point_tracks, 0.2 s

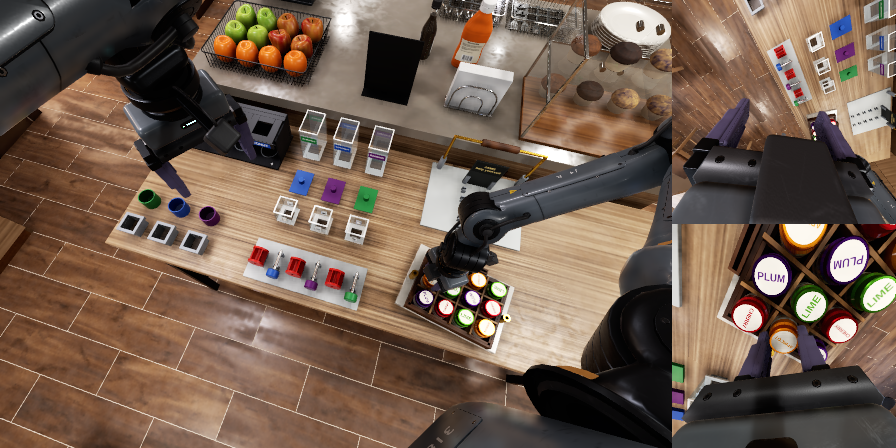R 248 138 779, 0 41 91, 30 87 -39, 38. L -170 -81 431, 0 40 91, 80 -55 24, 94. Base. Camera 1605, 0 -40 -91
0: (448.8, 263.7, 0.670)
1: (427.9, 266.6, 0.791)
2: (437.6, 288.1, 0.768)
10: (172.3, 98.9, 0.321)
11: (249.0, 145.3, 0.445)
12: (176.2, 186.3, 0.417)
base: (0.000, 0.000, 0.000)

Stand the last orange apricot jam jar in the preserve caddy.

0: (448.4, 264.6, 0.675)
1: (430.7, 274.0, 0.789)
2: (434.2, 281.7, 0.781)
10: (172.3, 98.9, 0.321)
11: (249.0, 145.2, 0.445)
12: (176.3, 186.2, 0.417)
